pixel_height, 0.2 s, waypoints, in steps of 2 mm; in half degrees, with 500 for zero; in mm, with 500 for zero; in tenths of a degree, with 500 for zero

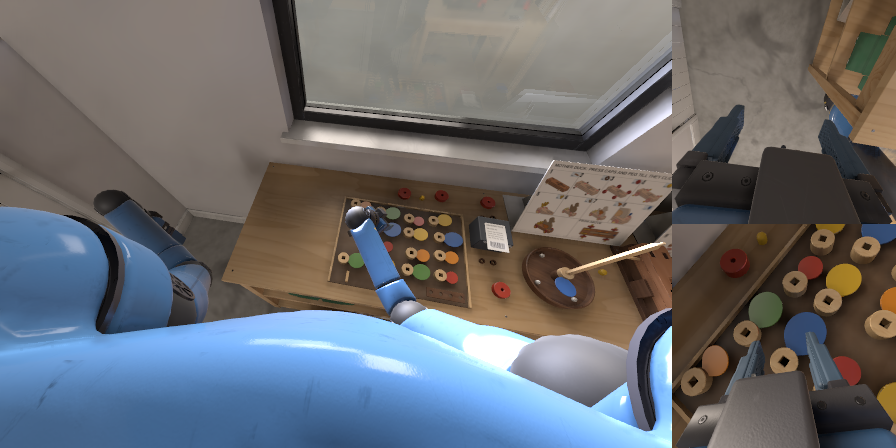R 192 772 432, 56 74 37, 56 0 -83, 53. L -605 733 340, 0 100 0, 99 0 -15, 94. Base. Camera 1650, 0 88 48, 100 0 0

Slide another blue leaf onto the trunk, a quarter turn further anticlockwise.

R381221433500501500500 L167237459 B500500500
